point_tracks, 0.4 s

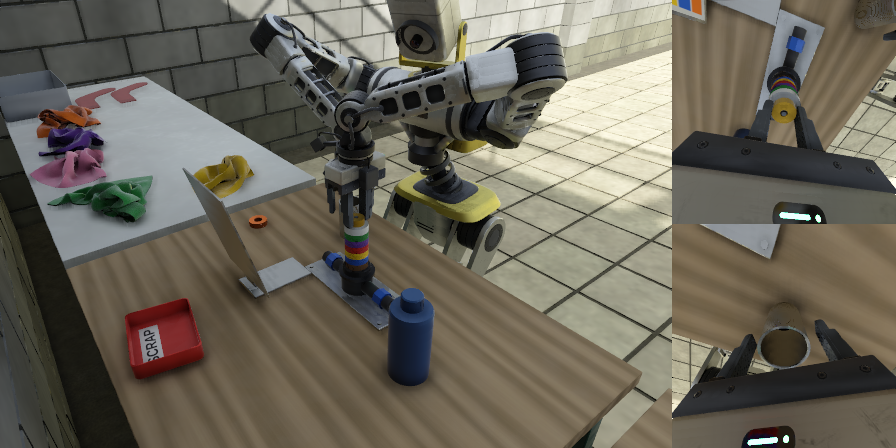R 36 -34 1186, 3 86 51, -95 -13 28, 83. L 39 -15 943, 3 86 51, 76 -35 55, 31. Base. Camera 644, -3 -86 -51
0: (348.7, 163.7, 1.125)
1: (369.9, 211.5, 1.171)
2: (329.7, 206.4, 1.200)
10: (354.6, 158.3, 0.882)
11: (364.8, 211.0, 0.957)
12: (345.5, 220.0, 0.929)
base: (0.000, 0.000, 0.000)

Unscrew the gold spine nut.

0: (348.8, 163.8, 1.125)
1: (370.0, 211.6, 1.171)
2: (329.8, 206.5, 1.200)
10: (354.6, 158.4, 0.882)
11: (370.4, 212.9, 0.950)
12: (340.1, 218.2, 0.936)
